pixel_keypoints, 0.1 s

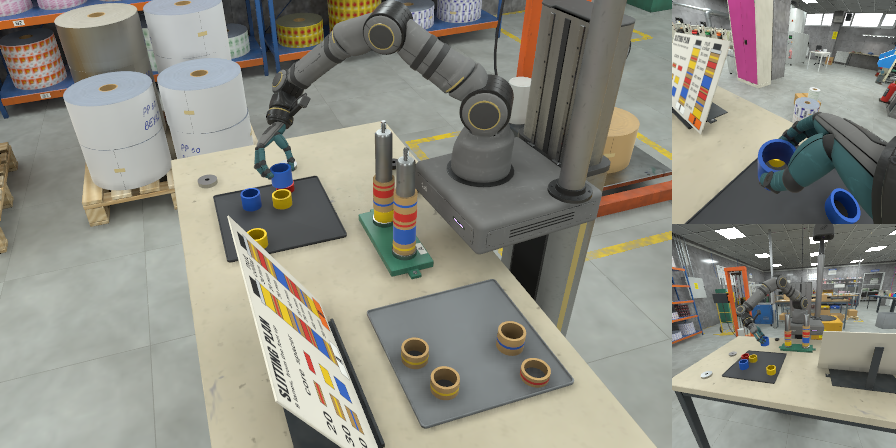R -131 -125 1383, 37 93 2, -85 34 -40, 42, tips 13 10 104, 18 65 105, 3 65 105. Base. Camera 1646, -5 -81 -59

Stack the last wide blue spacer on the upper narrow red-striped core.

R438320473469387474452397476t501522496i500486498m500492498 B500500500
